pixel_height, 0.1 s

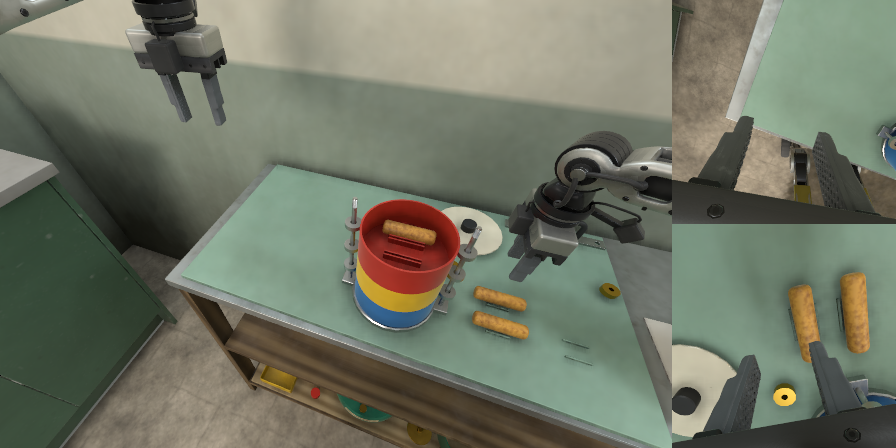R 316 416 307, 0 100 0, -34 0 -94, 42. L -218 220 460, 0 100 1, 98 0 -18, 50. Base. Head 0 46. Camera 519, 0 72 69, 100 0 0

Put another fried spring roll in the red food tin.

R517262104500501500500 L201113299 B500500500
